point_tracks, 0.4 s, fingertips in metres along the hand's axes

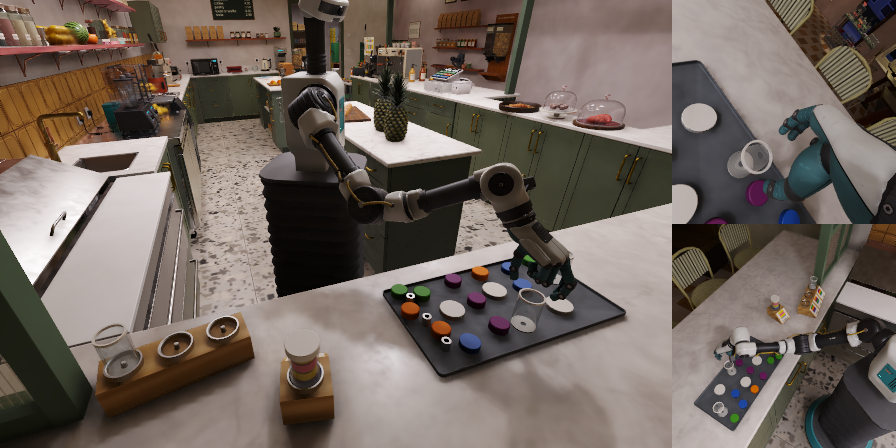R 407 121 688, 2 88 48, 68 34 -65, 64, tips 15 7 124, 24 86 126, 6 86 125, -10 40 66, -21 39 59. Base. Camera 580, -2 -88 -48
0: (551.1, 231.3, 0.630)
1: (513.1, 273.1, 0.716)
2: (557.1, 291.9, 0.661)
3 thumb: (0.015, 0.007, 0.124)
4 index: (0.024, 0.086, 0.126)
5 middle: (0.006, 0.086, 0.125)
6 ring: (-0.010, 0.040, 0.066)
7 little: (-0.021, 0.039, 0.059)
base: (0.000, 0.000, 0.000)

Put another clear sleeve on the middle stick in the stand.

0: (549.1, 235.1, 0.647)
1: (512.2, 275.6, 0.732)
2: (555.2, 293.8, 0.678)
7 little: (-0.021, 0.040, 0.059)
